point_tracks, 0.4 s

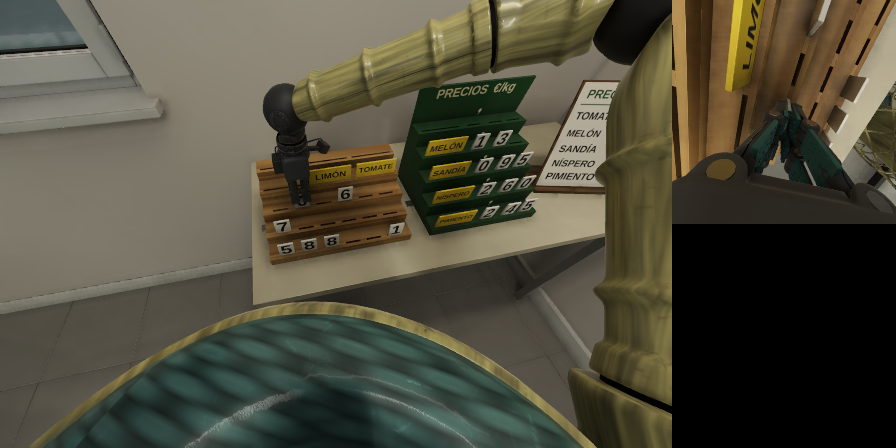R -93 -75 649, 0 61 80, 21 78 -59, 4. Base. Head 18 53. Camera 602, 0 -60 -80
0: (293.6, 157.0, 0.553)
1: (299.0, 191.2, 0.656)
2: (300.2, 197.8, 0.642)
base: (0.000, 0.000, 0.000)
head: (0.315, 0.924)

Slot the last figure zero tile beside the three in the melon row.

0: (293.2, 145.4, 0.530)
1: (299.0, 183.4, 0.631)
2: (300.0, 188.9, 0.619)
head: (0.316, 0.923)
